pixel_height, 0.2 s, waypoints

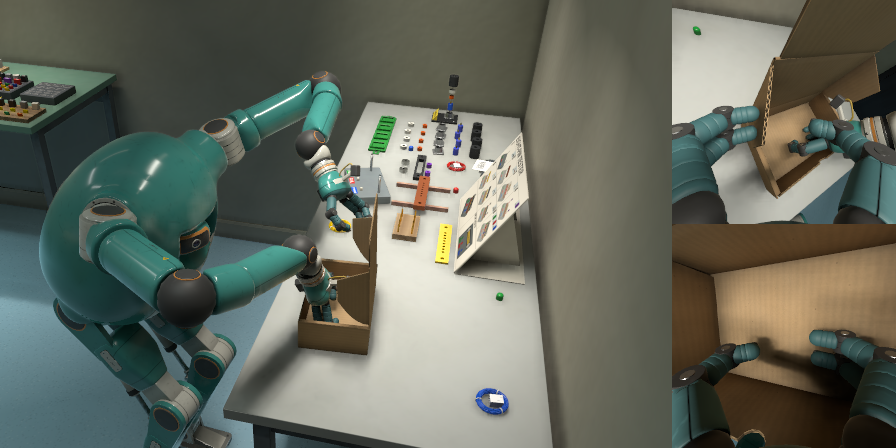R 24 925 1096, 32 90 30, -6 34 -94, 50, tips 0 -33 130, 12 32 131, -12 35 129. L 73 766 1193, 48 59 -65, -58 -34 -74, 50, tips 0 33 129, 12 -32 131, -12 -35 131. Base. Camera 943, 2 53 85, 100 -3 0

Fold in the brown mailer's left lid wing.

R331315002503500500510t500500500m500519507 L357234180496496493498t500500501i500499500m500506499 B500500500
